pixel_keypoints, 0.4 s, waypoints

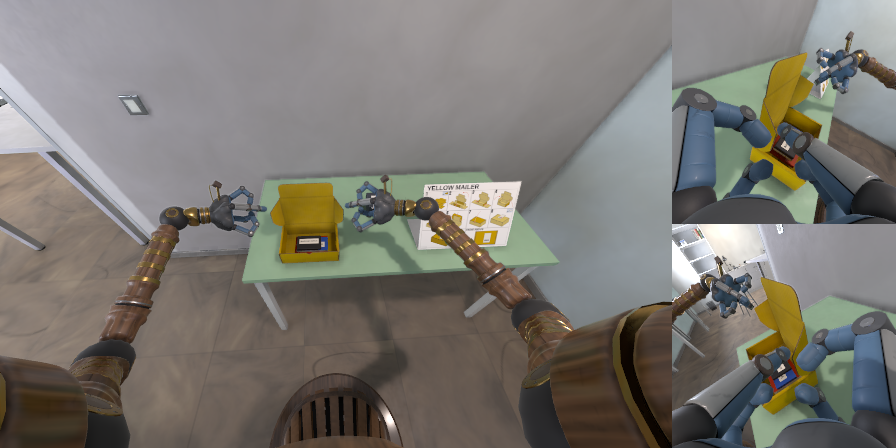R 53 -72 886, -92 -7 40, 36 30 88, 15, tips 0 0 179, 34 0 132, 0 35 133, -34 0 132. L -288 -57 874, 88 -14 46, 40 -33 -86, 14, tips 0 0 179, 34 0 132, 0 -34 132, -34 0 132. Base. Camera 865, 0 -66 -75

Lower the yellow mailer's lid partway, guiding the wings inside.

R542462518511460514513465500t500500499i500500500m500500500r500500500 L392471515426462501426473509i500500500m500500500r500500500 B500500500
